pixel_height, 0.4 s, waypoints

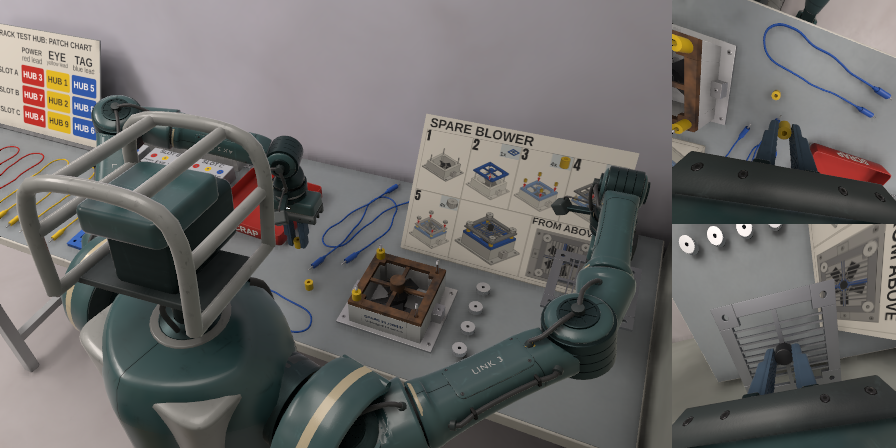R 398 823 746, 0 100 1, 43 -1 90, 22. L -139 852 922, 1 100 0, -93 1 36, 17. Base. Camera 968, -5 66 75, 100 7 0

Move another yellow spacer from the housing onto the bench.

R593279145500500500491 L285263040500501500494 B500500500
